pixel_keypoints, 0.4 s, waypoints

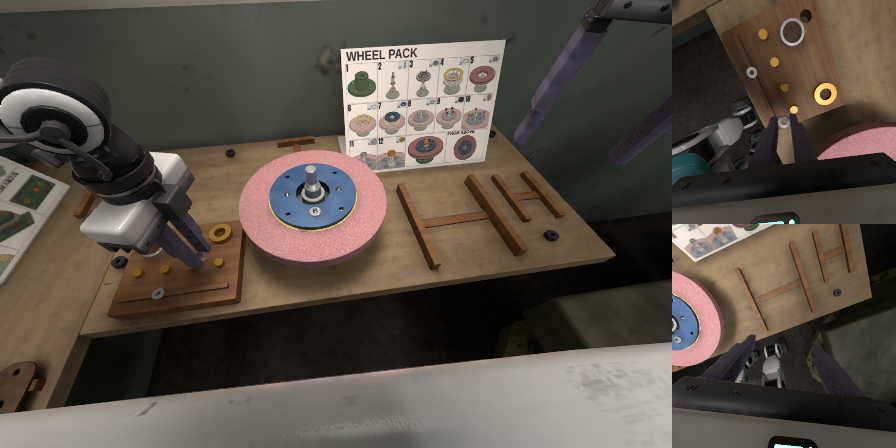R 290 -101 295, 0 59 81, 93 29 -21, 96. L -239 52 416, -1 59 81, 10 -81 58, 20. Base. Head -5 54. Camera 482, 0 -59 -81

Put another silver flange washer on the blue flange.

R847190501 L385364490413451478410463507 E500500
